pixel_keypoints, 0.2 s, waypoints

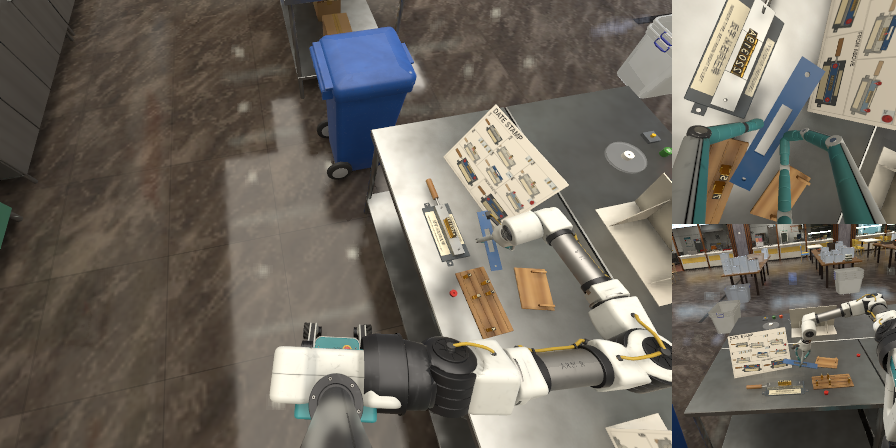R 587 55 1091, 27 14 95, 95 -20 -24, 22, tips 0 -41 199, 3 4 199, -5 4 198. Base. Camera 1998, -1 -42 -91

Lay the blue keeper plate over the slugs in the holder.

R644484531628501525643496528t500526495i471481484m528483485 B500500500
